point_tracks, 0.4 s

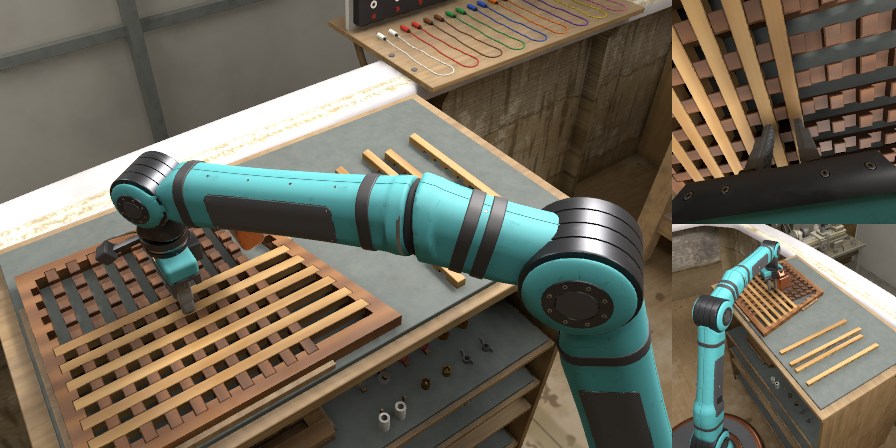R -246 119 975, 2 74 67, -55 -56 63, 28. Camera 788, -2 -74 -67
0: (166.2, 243.4, 0.895)
1: (187.8, 306.6, 0.960)
2: (176.1, 287.6, 0.991)

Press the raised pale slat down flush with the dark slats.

0: (172.8, 232.7, 0.890)
1: (194.8, 296.6, 0.956)
2: (181.7, 278.4, 0.986)
